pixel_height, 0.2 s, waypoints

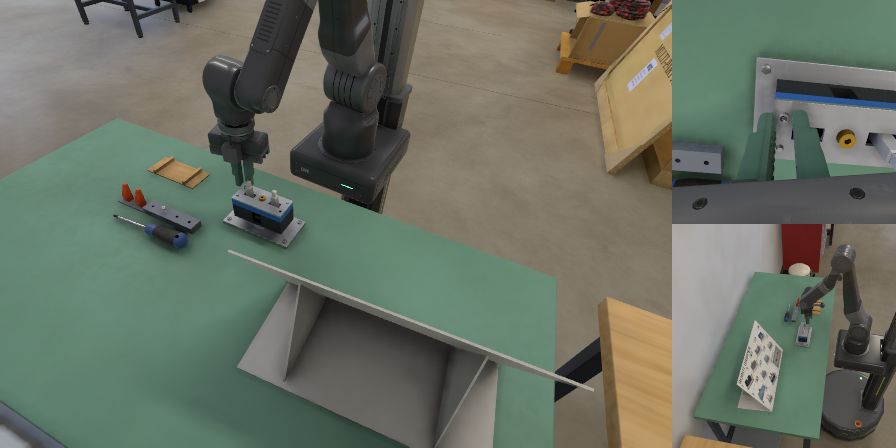R -167 513 621, 0 100 -1, 97 0 -24, 13. Base. Camera 612, 5 71 70, 100 -7 0

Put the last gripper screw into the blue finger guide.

R241169130500498500507 B500500500
